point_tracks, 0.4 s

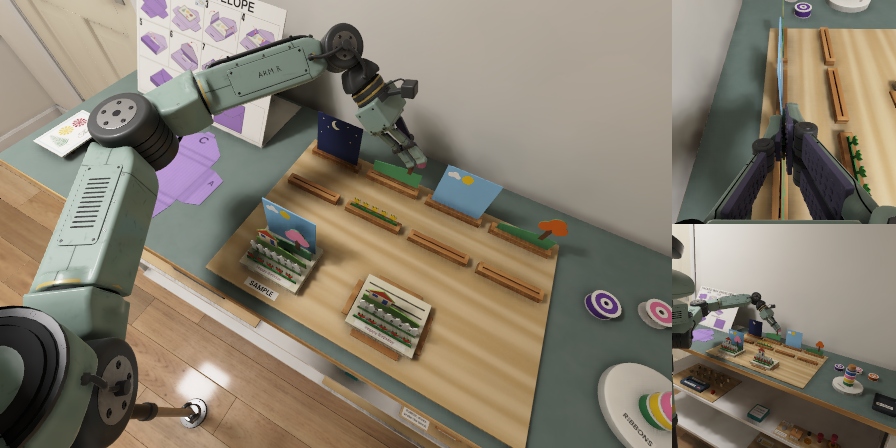R 161 -138 641, 63 67 39, -47 73 -49, 2. Base. Camera 583, 6 -53 -84
0: (380.3, 107.5, 0.594)
1: (415.9, 152.1, 0.646)
2: (412.2, 158.7, 0.636)
base: (0.000, 0.000, 0.000)

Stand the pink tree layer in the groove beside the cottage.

0: (382.4, 128.7, 0.534)
1: (420.5, 176.8, 0.587)
2: (416.7, 183.9, 0.577)
